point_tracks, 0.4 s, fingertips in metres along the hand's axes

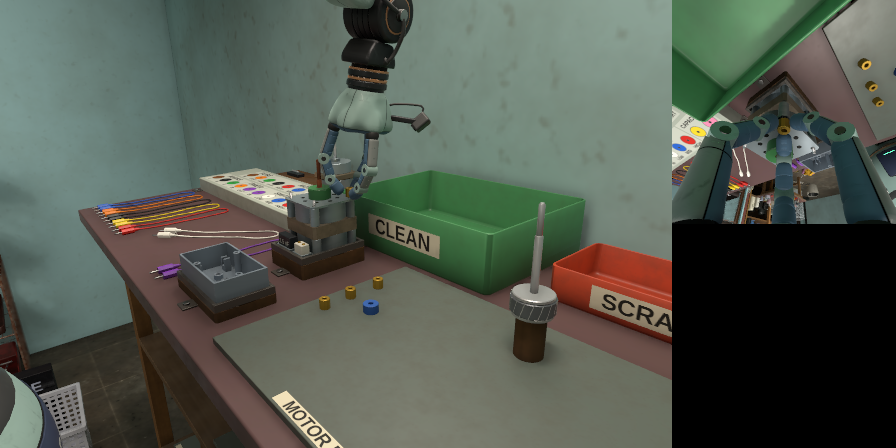R 22 -58 737, -15 93 33, -53 21 -82, 16, tips 0 -16 146, 14 8 146, -14 8 147. Base. Camera 300, -5 -95 -31
0: (361.6, 108.6, 0.697)
1: (354.7, 184.6, 0.751)
2: (343.1, 187.8, 0.722)
3 thumb: (0.000, -0.016, 0.146)
4 index: (0.014, 0.008, 0.146)
5 middle: (-0.014, 0.008, 0.147)
base: (0.000, 0.000, 0.000)

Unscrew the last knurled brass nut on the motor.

0: (360.2, 108.3, 0.698)
1: (352.7, 185.2, 0.745)
2: (345.5, 186.9, 0.729)
3 thumb: (0.000, -0.012, 0.146)
4 index: (0.009, 0.005, 0.145)
5 middle: (-0.008, 0.004, 0.145)
